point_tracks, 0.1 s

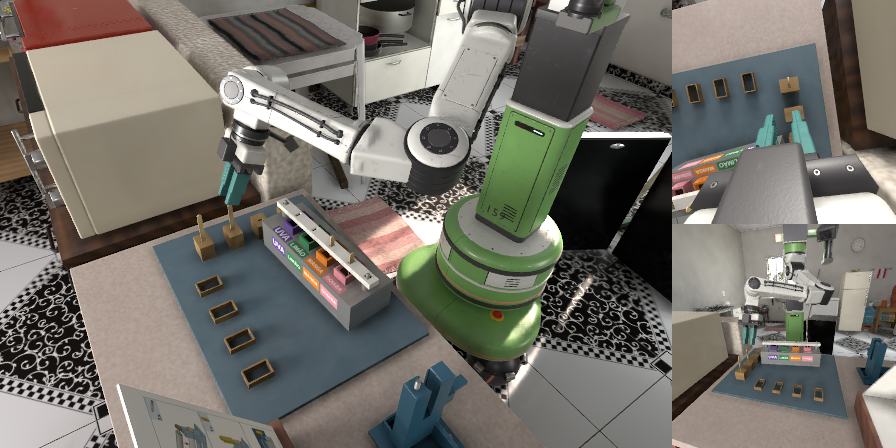R -211 -59 922, -37 82 43, -53 -57 63, 24. Base. Camera 724, 3 -75 -66
0: (246.7, 139.0, 0.870)
1: (233.6, 199.1, 0.908)
2: (225.1, 187.5, 0.935)
base: (0.000, 0.000, 0.000)

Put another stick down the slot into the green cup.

0: (246.5, 139.1, 0.872)
1: (233.5, 199.1, 0.910)
2: (225.1, 187.5, 0.938)
